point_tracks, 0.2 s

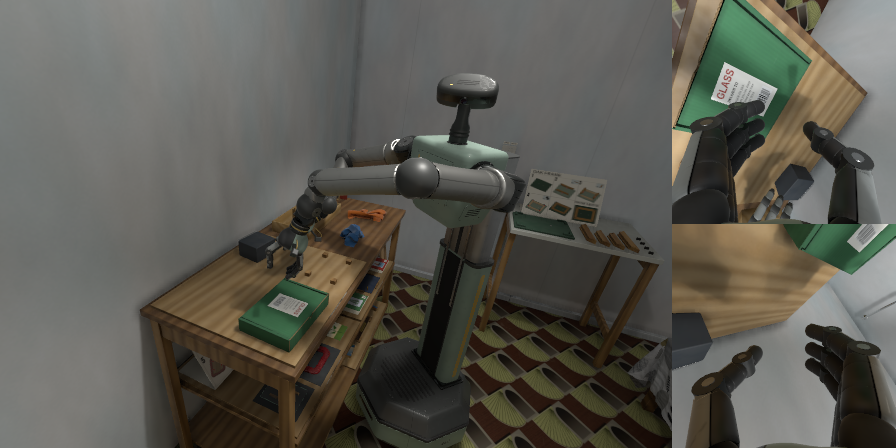R -209 68 1278, -75 62 -21, 28 2 -96, 49, tips 0 -34 145, 23 33 147, 0 33 147, -23 33 147. L -177 139 1052, -43 82 37, -90 -37 -22, 44, tips 0 32 145, 23 -30 147, 0 -30 147, -23 -30 147. Base. Camera 798, 6 -90 -43
0: (304.9, 221.4, 1.304)
1: (279.9, 240.0, 1.311)
2: (282.2, 241.3, 1.245)
3: (0.000, -0.034, 0.145)
4: (0.023, 0.033, 0.147)
5: (0.000, 0.033, 0.147)
6: (-0.023, 0.033, 0.147)
10: (293.8, 236.2, 1.007)
11: (269.8, 263.1, 1.045)
12: (288.8, 270.0, 1.059)
13: (0.000, 0.032, 0.145)
14: (0.023, -0.030, 0.147)
15: (0.000, -0.030, 0.147)
16: (-0.023, -0.030, 0.147)
base: (0.000, 0.000, 0.000)

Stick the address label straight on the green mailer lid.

0: (304.9, 221.4, 1.304)
1: (279.9, 240.1, 1.312)
2: (282.1, 241.4, 1.245)
4: (0.023, 0.032, 0.147)
6: (-0.023, 0.032, 0.147)
10: (295.1, 235.3, 1.003)
11: (271.1, 262.5, 1.041)
12: (290.3, 269.4, 1.055)
14: (0.023, -0.031, 0.147)
